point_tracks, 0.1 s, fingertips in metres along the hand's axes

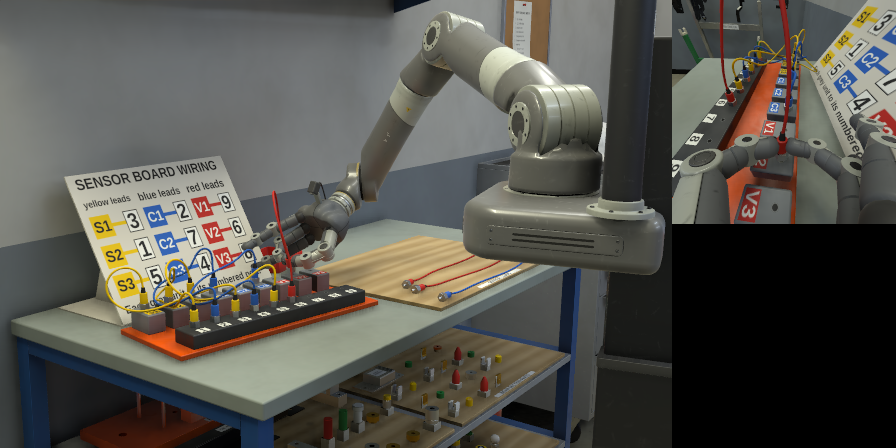R -98 78 1771, -57 61 -55, -76 -14 64, 7, tips 0 -18 157, 30 94 176, 0 12 160, -30 102 174. Base. Camera 506, 1 -98 -20
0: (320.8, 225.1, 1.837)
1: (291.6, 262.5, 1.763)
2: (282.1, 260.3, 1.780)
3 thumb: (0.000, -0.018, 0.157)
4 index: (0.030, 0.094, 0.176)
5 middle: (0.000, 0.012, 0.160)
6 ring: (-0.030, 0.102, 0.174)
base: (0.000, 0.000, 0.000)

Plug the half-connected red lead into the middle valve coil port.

0: (322.3, 225.9, 1.841)
1: (292.0, 263.0, 1.769)
2: (284.9, 261.4, 1.782)
3 thumb: (0.000, -0.014, 0.155)
5 middle: (0.000, 0.004, 0.157)
6 ring: (-0.030, 0.108, 0.169)
